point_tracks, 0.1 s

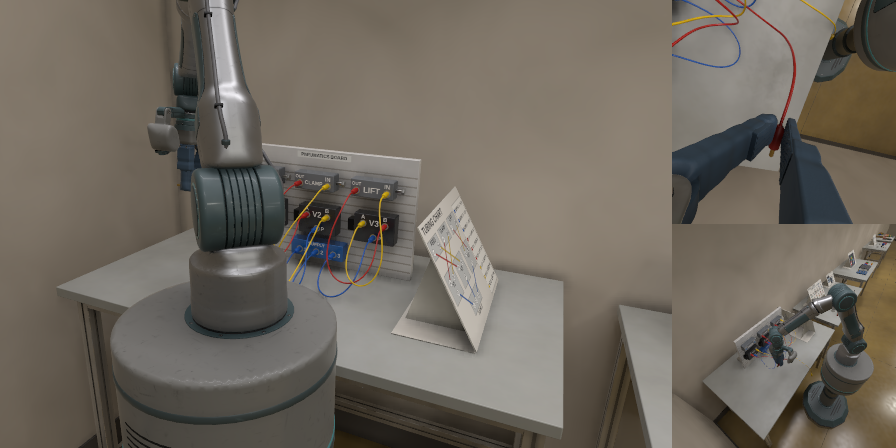R -360 -93 1212, -8 98 20, -37 16 -91, 11. Base. Camera 593, 3 -95 -31
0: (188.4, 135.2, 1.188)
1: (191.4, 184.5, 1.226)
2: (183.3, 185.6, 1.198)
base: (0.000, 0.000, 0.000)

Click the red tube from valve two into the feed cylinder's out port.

0: (191.8, 132.1, 1.204)
1: (195.3, 180.6, 1.244)
2: (186.1, 181.5, 1.221)
